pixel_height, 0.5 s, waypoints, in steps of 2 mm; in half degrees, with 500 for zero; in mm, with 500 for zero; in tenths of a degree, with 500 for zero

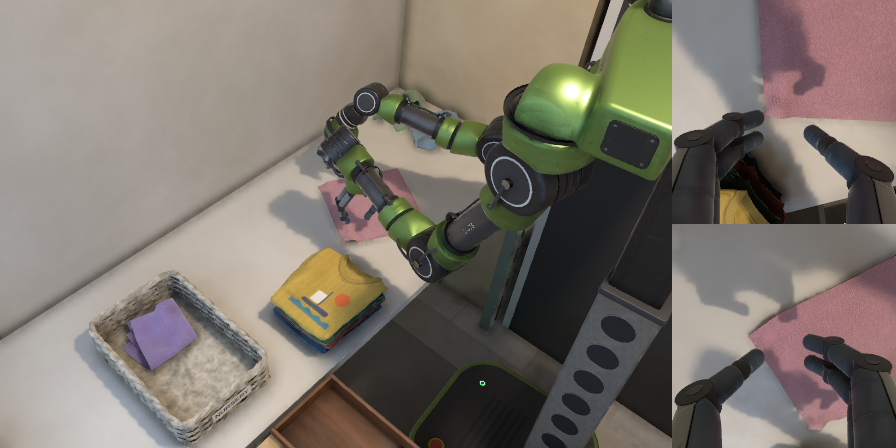R 20 1143 1344, -3 100 0, 100 3 -8, 38, tips 0 -28 146, 12 27 147, -12 27 147. L 64 1143 1146, -11 99 -2, 98 12 19, 38, tips 0 28 146, 12 -27 147, -12 -27 147. Base. Camera 2050, 1 72 70, 100 -1 0

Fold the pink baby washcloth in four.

R360175427500457494501t500500500i500499500m500499500 L383219427503487488499t500500500i500501500m500500500 B500500500
